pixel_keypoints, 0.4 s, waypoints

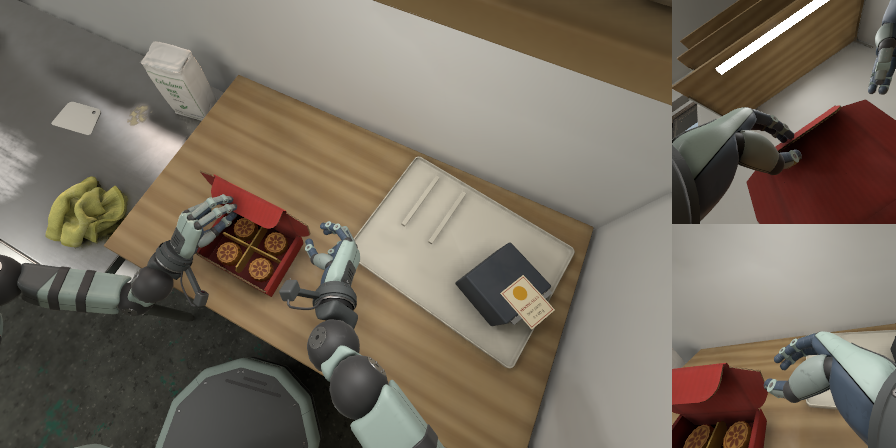R -30 22 605, -54 -42 73, 76 -62 20, 23, tips 12 21 104, 20 58 105, 5 57 105, -8 34 55. L -196 -23 641, 74 -52 43, -10 55 83, 20, tips 13 -28 104, 20 -57 105, 6 -63 107, -8 -34 50. Base. Camera 1522, -2 -35 -94

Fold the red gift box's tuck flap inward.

R522571501473527501490507500t500500500i500500500m500500500r500500500 L325526453392486468389468477t499504500i500502499m499513496r500501505 B500500500
